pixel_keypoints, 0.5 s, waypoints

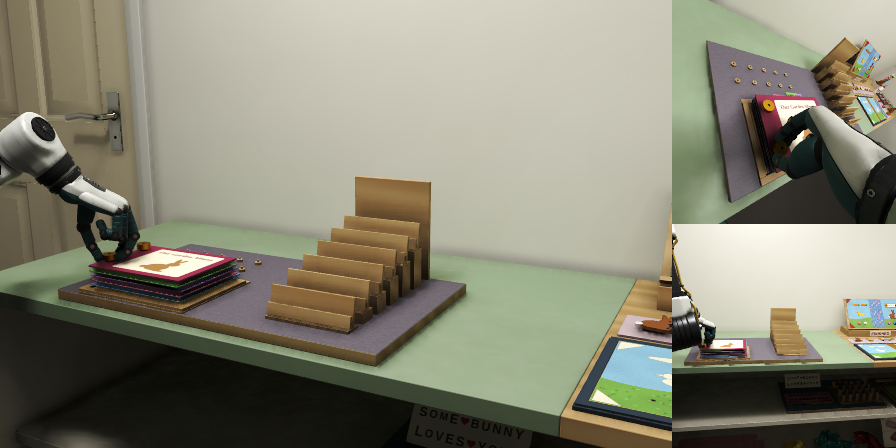R -381 49 1242, 1 97 23, 95 -8 29, 16, tips 15 31 124, 24 62 125, 6 63 125, -10 40 65, -22 39 59. Base. Camera 400, -1 -97 -23

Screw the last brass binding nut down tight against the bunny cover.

R267436501267541505280541496t502522493i498489497m499488496r500500494l501500496 B500500500
